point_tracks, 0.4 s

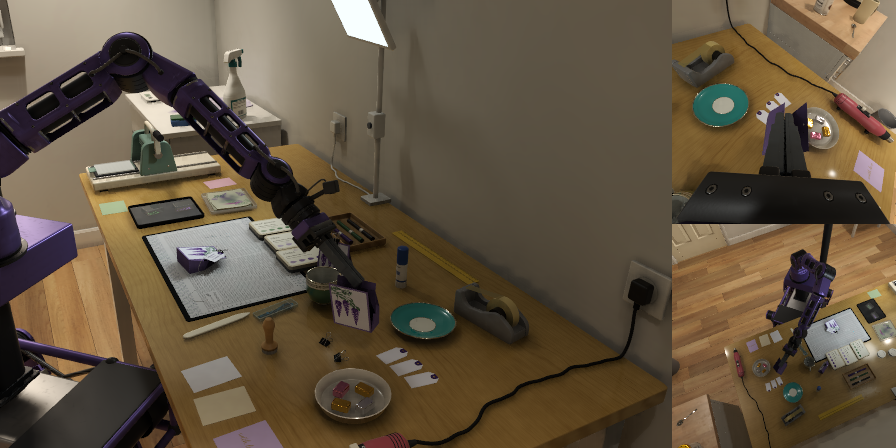R 36 99 1129, 64 75 -16, -45 20 -87, 1. Camera 710, 1 -91 -41
0: (312.4, 228.0, 1.148)
1: (357.1, 276.5, 1.138)
2: (352.3, 279.7, 1.120)

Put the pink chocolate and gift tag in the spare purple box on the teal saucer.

0: (331.6, 225.8, 1.154)
1: (380.5, 267.8, 1.166)
2: (378.9, 271.5, 1.143)
